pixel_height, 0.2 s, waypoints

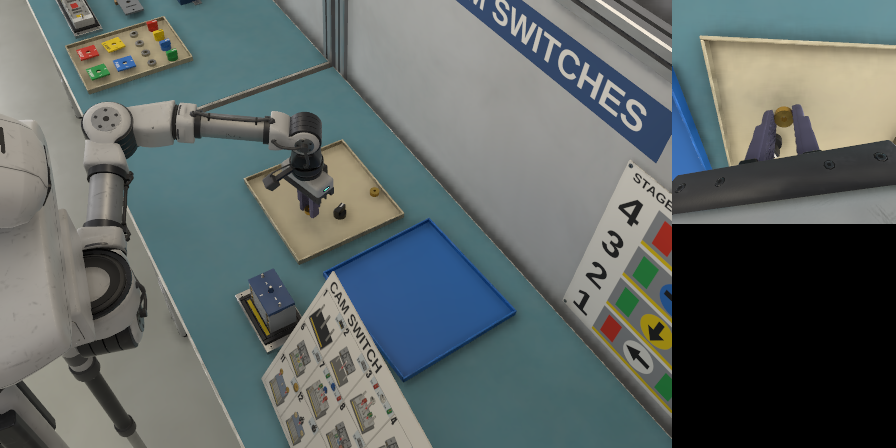R -63 1100 948, 0 100 1, -71 0 70, 21. Base. Camera 1153, 0 77 63, 100 0 0

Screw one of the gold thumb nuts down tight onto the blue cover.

R294219097500442500497 B500500500
